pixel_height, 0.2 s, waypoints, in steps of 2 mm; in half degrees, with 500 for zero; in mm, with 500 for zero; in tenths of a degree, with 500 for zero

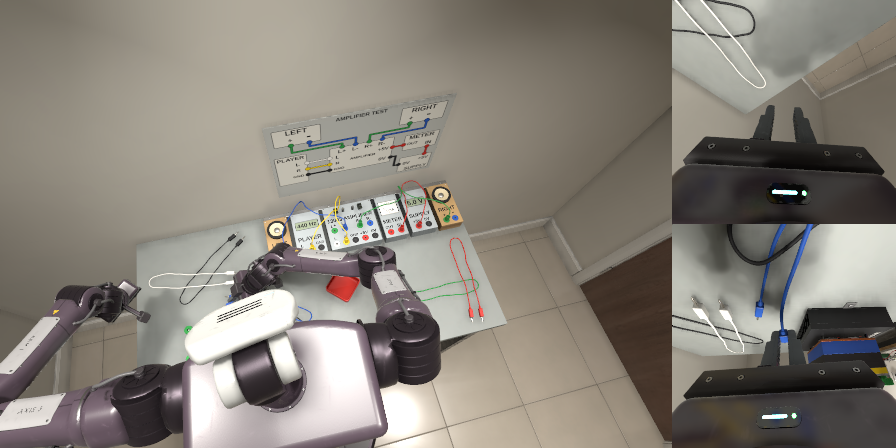R -327 1207 326, -61 76 -22, 34 0 -94, 11. L -612 1109 307, -26 93 27, -54 9 -83, 27. Base. Camera 2067, 0 89 45, 100 0 0

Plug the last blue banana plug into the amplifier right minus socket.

R233297457500498501489 L127298479 B500500500
